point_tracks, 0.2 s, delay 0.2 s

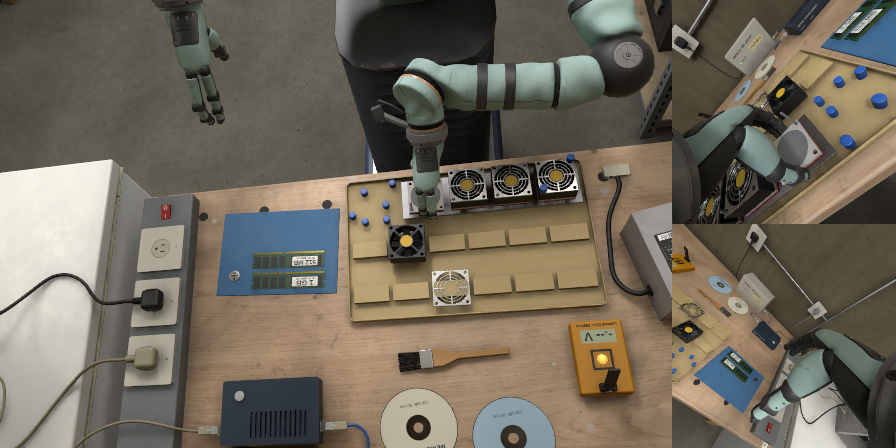R -156 -185 838, 20 38 90, -3 92 -38, 81, tips 13 -10 103, 18 89 104, 3 90 105. L 156 -51 1090, 18 39 90, -3 -91 40, 56, tips 12 -5 104, 17 -73 105, 4 -74 105. Camera 1900, -20 -38 -90
0: (180.5, 24.8, 0.730)
1: (222.2, 53.5, 0.857)
2: (214.4, 116.8, 0.819)
3: (0.013, -0.010, 0.103)
4: (0.018, 0.089, 0.104)
5: (0.003, 0.090, 0.105)
10: (420.8, 160.4, 0.981)
11: (422.8, 174.3, 1.105)
12: (426.6, 213.6, 1.074)
13: (0.012, -0.005, 0.104)
14: (0.017, -0.073, 0.105)
15: (0.004, -0.074, 0.105)

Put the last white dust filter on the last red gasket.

0: (180.7, 24.6, 0.729)
1: (222.3, 53.5, 0.857)
2: (214.5, 116.7, 0.819)
10: (421.2, 160.4, 0.981)
11: (422.8, 172.2, 1.106)
12: (427.1, 215.9, 1.072)
13: (0.012, -0.001, 0.104)
14: (0.018, -0.077, 0.105)
15: (0.004, -0.078, 0.105)
